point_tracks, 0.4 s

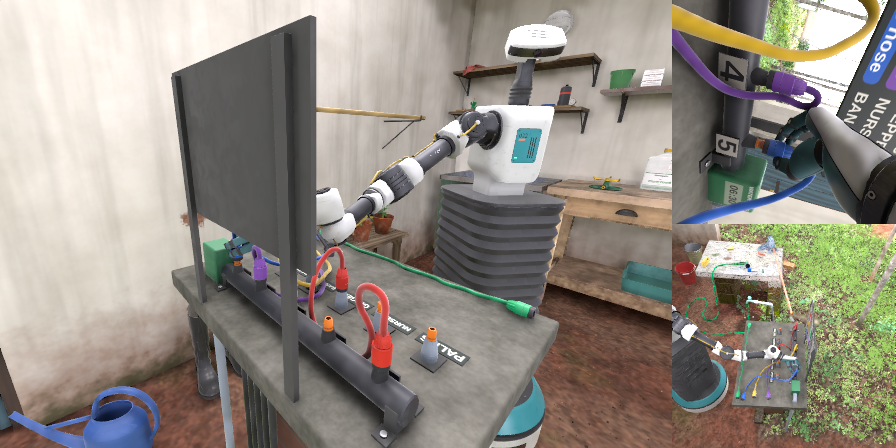R -222 51 681, -87 32 38, -34 18 -92, 18, tips 13 29 124, 24 63 126, 6 61 126, -10 43 56, -22 41 51. Base. Camera 358, 2 -96 -29
0: (278.9, 229.0, 0.635)
1: (241.6, 243.8, 0.698)
2: (230.8, 247.9, 0.663)
3: (0.013, 0.029, 0.124)
4: (0.024, 0.063, 0.126)
5: (0.006, 0.061, 0.126)
6: (-0.010, 0.043, 0.056)
7: (-0.022, 0.041, 0.051)
base: (0.000, 0.000, 0.000)

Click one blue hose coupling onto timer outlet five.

0: (278.9, 231.2, 0.636)
1: (239.6, 246.4, 0.693)
2: (233.1, 249.0, 0.671)
3: (0.019, 0.068, 0.107)
4: (0.020, 0.042, 0.118)
5: (0.005, 0.042, 0.116)
6: (-0.010, 0.043, 0.055)
7: (-0.021, 0.041, 0.052)
base: (0.000, 0.000, -0.001)
